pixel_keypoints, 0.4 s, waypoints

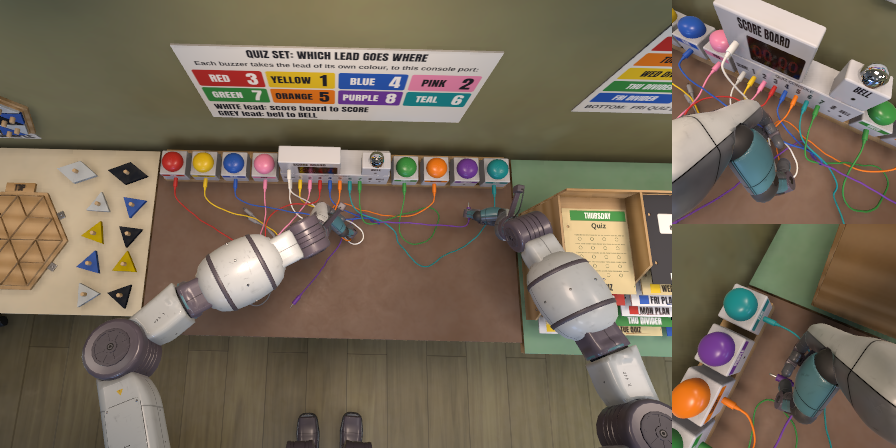R 391 -32 1203, -68 -15 72, 72 5 69, 0, tips 24 42 134, 27 68 136, 9 56 78. L 33 4 1167, 66 24 71, 52 54 -66, 10, tips 24 -36 133, 26 -80 135, 9 -55 93. Base. Camera 1236, 1 -22 -98

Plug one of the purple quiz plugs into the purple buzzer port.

R666483498627479508631481506t501506497i501495497m500499501 L482484500514506498507495503t500501500i500500501m500500500
